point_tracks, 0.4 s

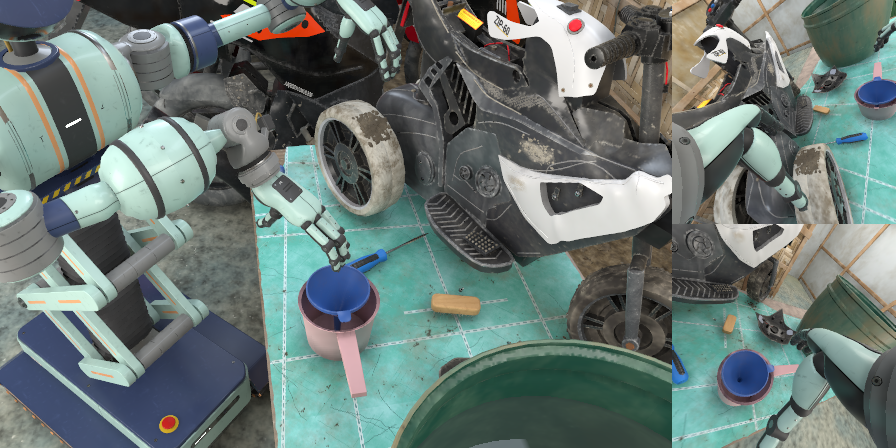R -55 32 961, -1 74 68, 87 34 -35, 96, tips 15 -32 111, 21 124 112, 4 125 113, -13 125 109. L 52 -310 1156, -1 73 68, -81 -40 42, 96, tips 15 12 123, 21 -106 124, 4 -106 125, -13 -107 122. Camera 931, 1 -73 -68
0: (299.0, 184.8, 0.880)
1: (271.2, 230.2, 0.981)
2: (332.2, 255.3, 0.941)
3: (0.015, -0.032, 0.111)
4: (0.021, 0.124, 0.112)
5: (0.004, 0.125, 0.113)
6: (-0.013, 0.125, 0.109)
10: (364.5, 3.7, 1.074)
11: (337.5, 55.7, 1.180)
12: (387.1, 73.0, 1.132)
13: (0.015, 0.012, 0.123)
14: (0.021, -0.106, 0.124)
15: (0.004, -0.106, 0.125)
16: (-0.013, -0.107, 0.122)

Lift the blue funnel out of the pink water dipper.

0: (334.5, 208.6, 0.939)
1: (304.1, 250.5, 1.039)
2: (364.6, 272.3, 1.002)
3: (0.015, -0.027, 0.114)
4: (0.021, 0.120, 0.115)
5: (0.004, 0.120, 0.116)
6: (-0.013, 0.121, 0.113)
10: (364.5, 3.7, 1.074)
11: (337.5, 55.8, 1.180)
12: (387.1, 73.0, 1.132)
